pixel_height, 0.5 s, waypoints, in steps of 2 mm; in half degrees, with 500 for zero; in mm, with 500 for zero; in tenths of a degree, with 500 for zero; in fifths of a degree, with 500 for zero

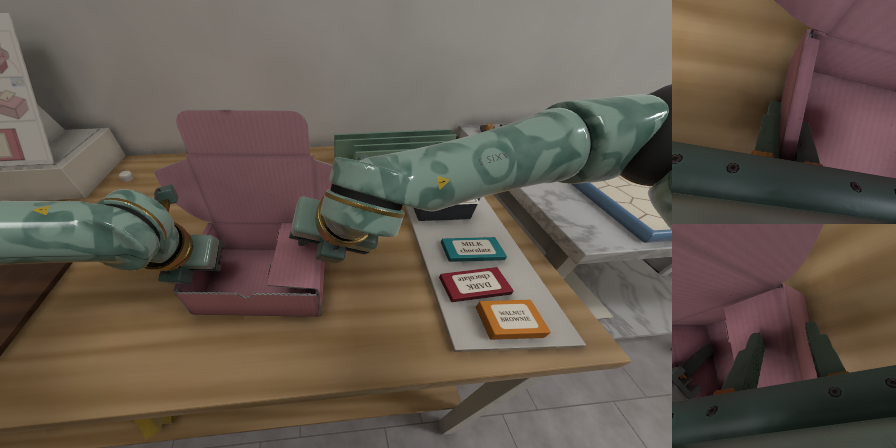R -30 332 302, -28 83 48, 95 32 0, 44. L -239 402 308, 0 89 45, 100 1 -2, 9. Base. Head -8 44. Camera 1221, 0 69 72, 100 0 0

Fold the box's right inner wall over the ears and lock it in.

R315255425500501463499 L210265407503500500491 B500500500
